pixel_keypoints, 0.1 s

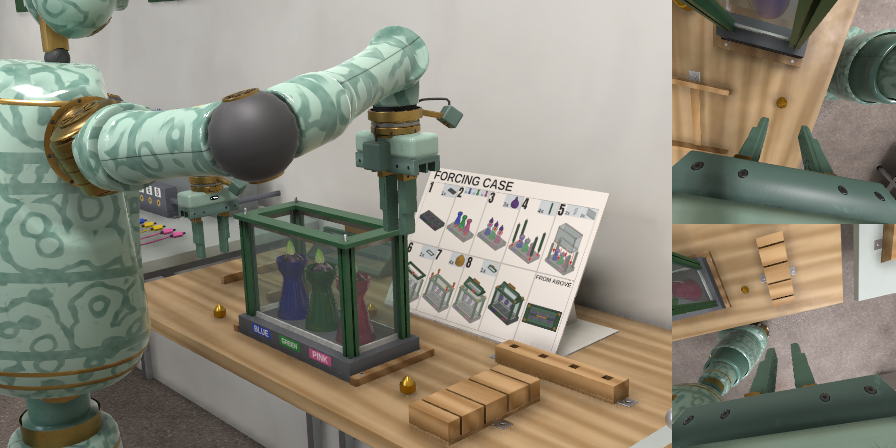R 83 -1 1144, 5 97 24, 63 15 -76, 20. L -245 49 1719, 5 97 24, -78 19 -60, 42. Base. Camera 600, -5 -97 -24

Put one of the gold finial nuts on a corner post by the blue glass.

R558363500 L372483509364575509391565509 B500500500
